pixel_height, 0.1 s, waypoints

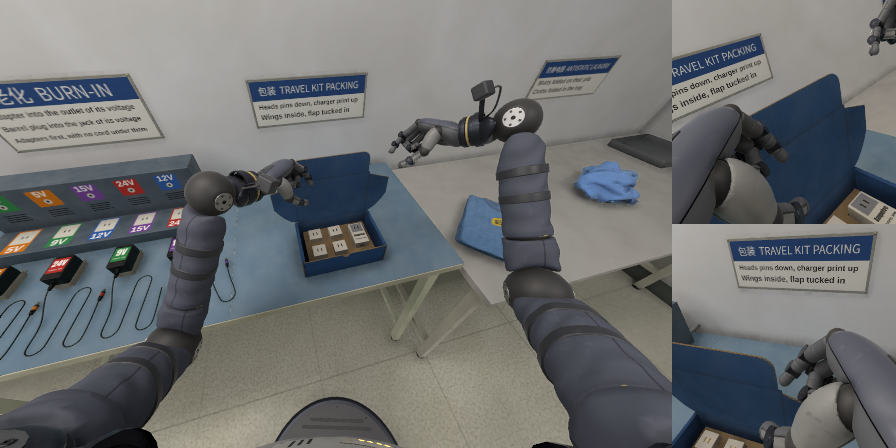R 151 273 494, -70 71 -7, -26 -16 95, 23, tips 15 21 124, 15 73 126, 7 43 74, -10 40 66, -21 39 60. L -70 333 432, 53 80 28, -18 43 -88, 23, tips 15 -21 124, 15 -73 125, 7 -44 74, -10 -40 66, -22 -39 59. Head 1 46. Camera 588, 0 72 70, 100 0 0

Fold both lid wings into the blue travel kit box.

R388145329502500501501t500500500i499500499m500500500l500500500 L290188255486479489501t500501500i500500500r500500500l500500499 E499500
